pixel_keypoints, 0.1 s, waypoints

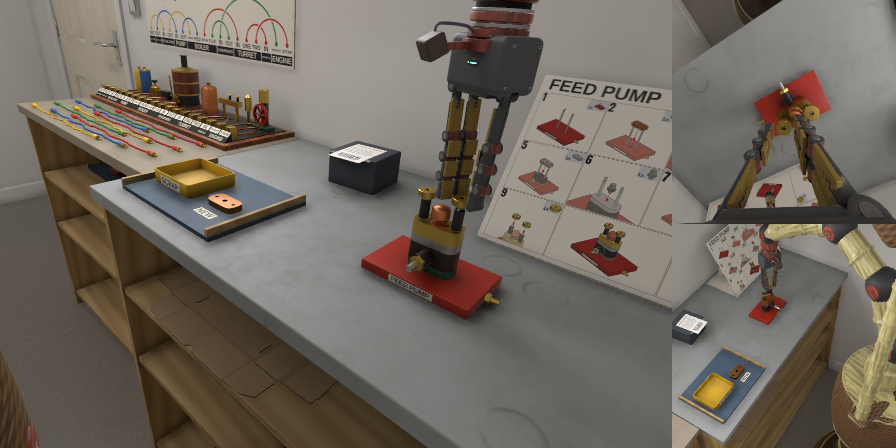R 165 -45 528, -5 89 44, -38 -43 82, 32. Camera 1194, 6 -89 -45

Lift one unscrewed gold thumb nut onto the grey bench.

R646302499627458497627438502
